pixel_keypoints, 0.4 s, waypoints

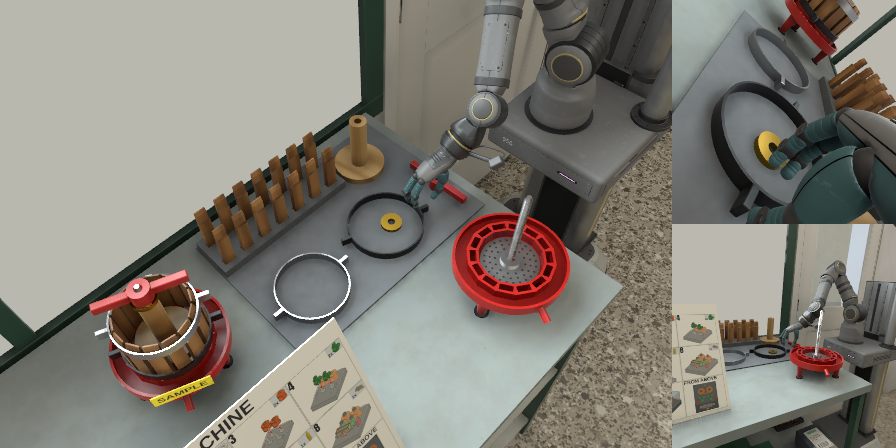R 180 -53 1240, -7 64 77, -91 28 -31, 33, tips 13 16 104, 20 62 106, 5 63 106. Base. Camera 1024, -6 -59 -80

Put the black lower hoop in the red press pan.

R597412520597468518575479519t500500500i499500500m500500500 B500500500
